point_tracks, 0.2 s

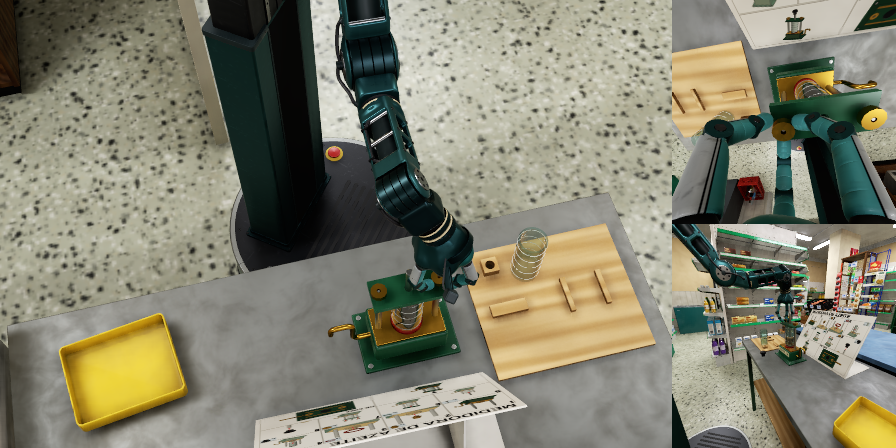R 172 88 1592, 4 48 88, -90 -36 24, 26, tips 0 -24 152, 17 10 152, -18 11 152. Base. Camera 1668, -4 -48 -88
0: (441.9, 242.3, 1.487)
1: (450.7, 280.8, 1.586)
2: (425.0, 270.4, 1.598)
3: (0.000, -0.024, 0.152)
4: (0.017, 0.010, 0.152)
5: (-0.018, 0.011, 0.152)
base: (0.000, 0.000, 0.000)

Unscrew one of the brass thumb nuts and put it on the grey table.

0: (442.8, 242.0, 1.488)
1: (446.2, 277.2, 1.591)
2: (430.5, 273.9, 1.595)
3: (0.000, -0.009, 0.146)
4: (-0.001, -0.001, 0.142)
5: (0.000, 0.001, 0.142)
